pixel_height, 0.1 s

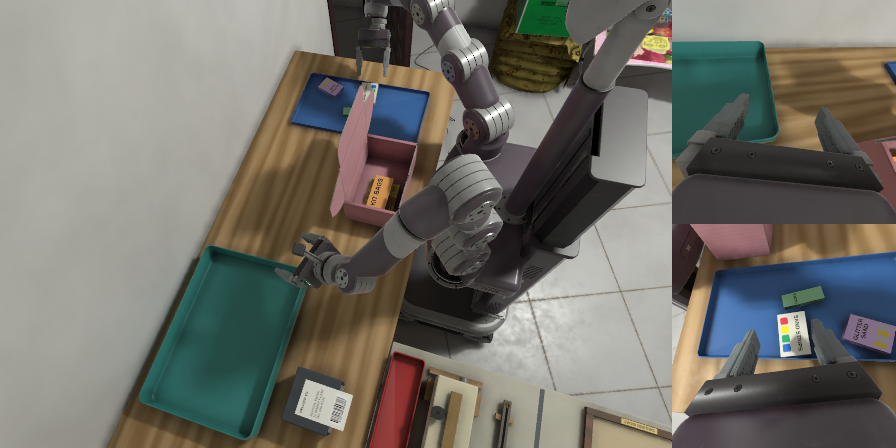R 13 970 980, -11 68 -72, -99 0 16, 73. L -193 884 332, -68 59 44, 56 2 83, 94. Base. Camera 1056, -10 90 42, 99 11 0

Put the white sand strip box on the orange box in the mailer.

R369070082500500501500 L294255172 B500500500
